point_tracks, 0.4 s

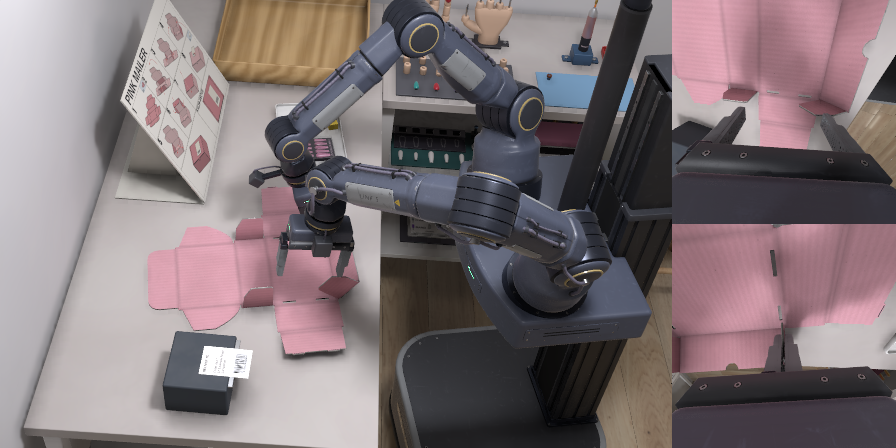R -36 -14 1911, 26 65 72, -15 -70 69, 2. L -48 83 1744, -19 71 68, 97 2 24, 103. Base. Camera 1393, 5 -71 -71
0: (300.9, 175.9, 1.826)
1: (318.3, 219.9, 1.904)
2: (316.8, 212.4, 1.919)
10: (320.8, 222.0, 1.662)
11: (341.4, 267.9, 1.759)
12: (276.9, 267.1, 1.729)
base: (0.000, 0.000, 0.000)

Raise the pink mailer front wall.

0: (287.1, 181.9, 1.831)
1: (314.4, 221.7, 1.907)
2: (313.0, 214.8, 1.921)
10: (320.5, 229.0, 1.675)
11: (341.0, 274.3, 1.772)
12: (276.9, 273.6, 1.742)
